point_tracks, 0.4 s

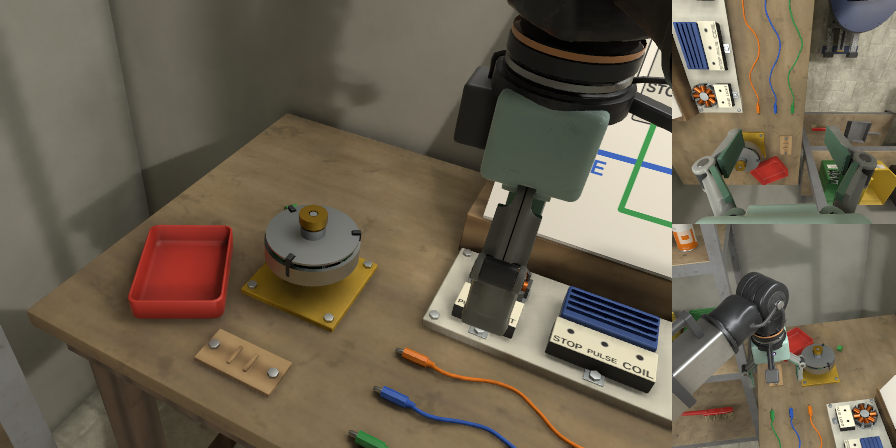R 110 30 378, -5 78 62, -42 55 -72, 96. Base. Camera 481, 5 -78 -62
0: (554.1, 103.5, 0.303)
1: (518.5, 221.1, 0.420)
2: (480.2, 329.1, 0.336)
base: (0.000, 0.000, 0.000)

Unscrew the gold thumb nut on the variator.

0: (555.3, 103.6, 0.302)
1: (519.1, 221.3, 0.419)
2: (480.9, 329.6, 0.335)
base: (0.065, -0.004, 0.015)
